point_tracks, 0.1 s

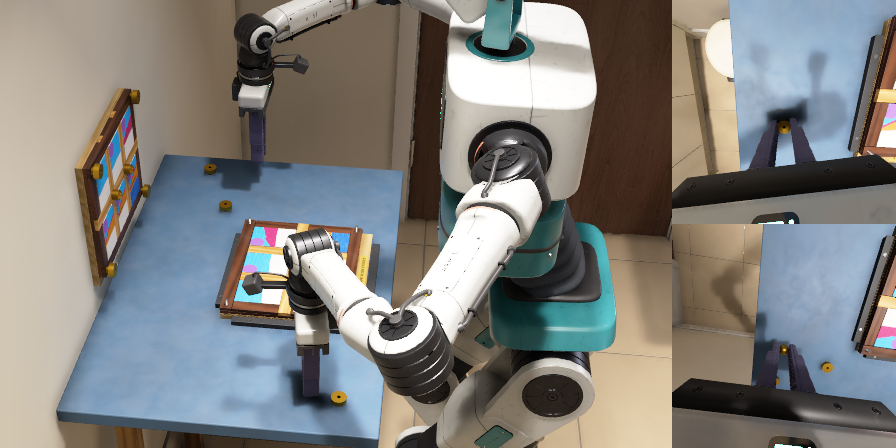R -153 -141 2073, -2 80 61, -11 60 -79, 17. L -40 246 1643, -1 80 61, -8 -60 79, 22. Base. Camera 1207, 1 -80 -60
0: (256.0, 98.6, 2.000)
1: (259.2, 146.3, 2.087)
2: (256.1, 156.4, 2.058)
10: (309.3, 323.5, 1.570)
11: (308.6, 370.4, 1.660)
12: (310.4, 389.9, 1.626)
base: (0.000, 0.000, 0.000)

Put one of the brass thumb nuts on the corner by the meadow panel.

0: (258.4, 103.2, 1.972)
1: (261.2, 152.5, 2.056)
2: (258.8, 160.5, 2.034)
10: (309.2, 323.5, 1.570)
11: (308.6, 372.5, 1.656)
12: (310.0, 387.8, 1.630)
